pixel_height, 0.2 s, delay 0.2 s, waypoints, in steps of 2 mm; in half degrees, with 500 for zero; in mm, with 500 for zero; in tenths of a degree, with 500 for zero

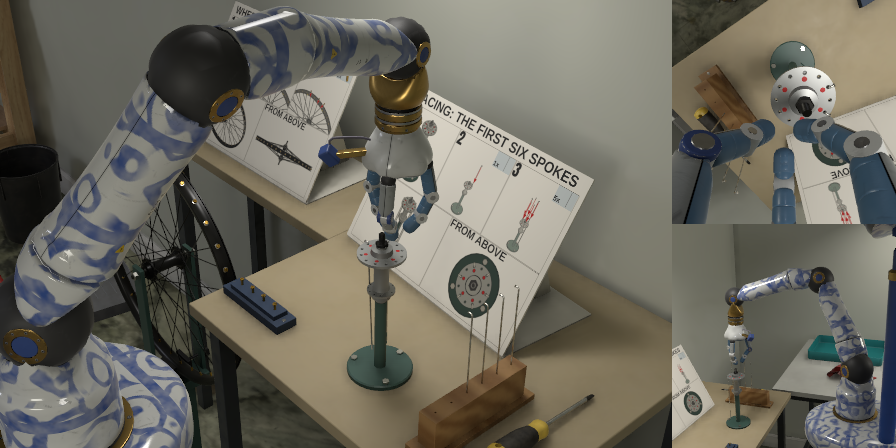R 73 689 1105, 0 100 1, 34 -1 94, 19, tips 0 -17 147, 15 9 147, -15 9 147. Base. Camera 1778, -1 53 85, 100 1 0

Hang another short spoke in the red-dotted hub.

R447261537500501500501t500500500i500500500m500500500 B500500500
